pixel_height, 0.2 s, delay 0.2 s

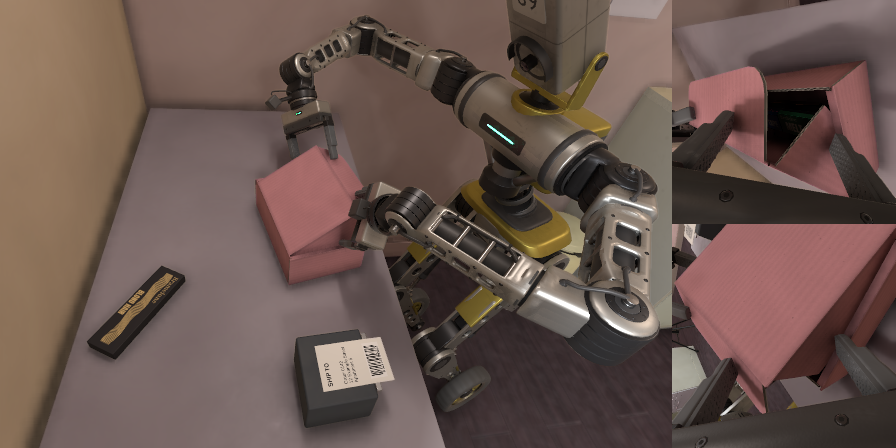R 15 545 780, 29 71 -65, -73 60 33, 96. L 99 545 590, -29 71 64, -25 59 -77, 94. Base. Camera 676, 8 69 72, 99 -12 0

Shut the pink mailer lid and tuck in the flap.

R313160128499498502499 L352219128499502502503 B500500500
